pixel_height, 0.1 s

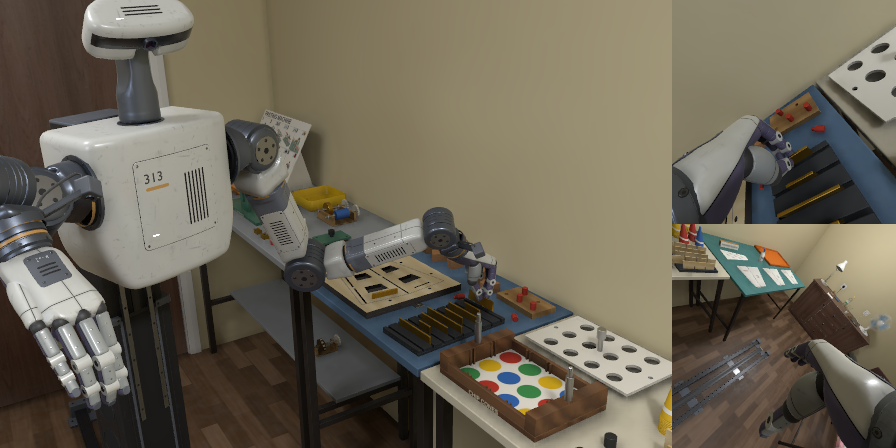R -289 382 634, 0 100 0, 76 0 -65, 96, tips 15 -12 123, 21 106 124, 4 106 125, -13 107 122, -28 104 102. L 306 701 1417, 5 100 3, -84 6 -53, 0, tips 15 -41 123, 23 -53 126, 6 -53 125, -9 -40 61, -21 -40 55. Base. Camera 751, -2 34 94, 100 5 0

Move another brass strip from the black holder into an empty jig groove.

R085368369 L467282071501503500500t508454467i493528484m498525483r500500498l500500498 B500500500
